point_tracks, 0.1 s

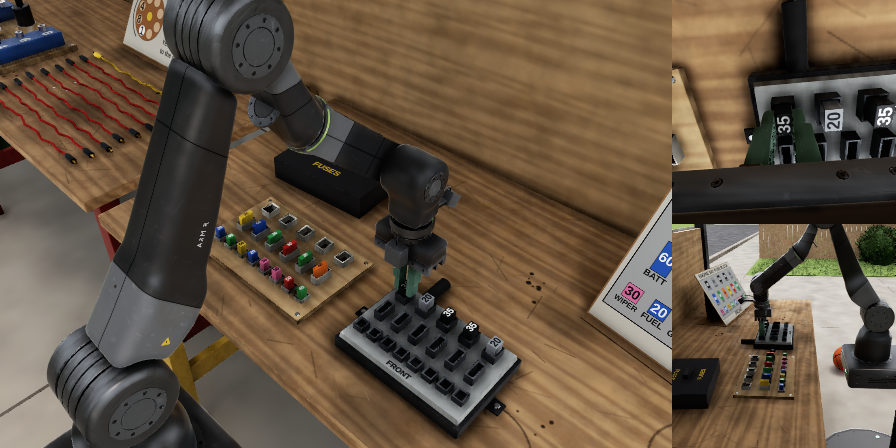R 119 103 1007, 1 77 64, 71 45 -54, 15. Base. Camera 795, -1 -77 -64
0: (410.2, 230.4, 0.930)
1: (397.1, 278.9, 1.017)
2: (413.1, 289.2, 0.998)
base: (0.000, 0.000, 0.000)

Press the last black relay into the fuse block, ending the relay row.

0: (410.4, 229.3, 0.929)
1: (393.9, 275.8, 1.019)
2: (416.7, 290.6, 0.992)
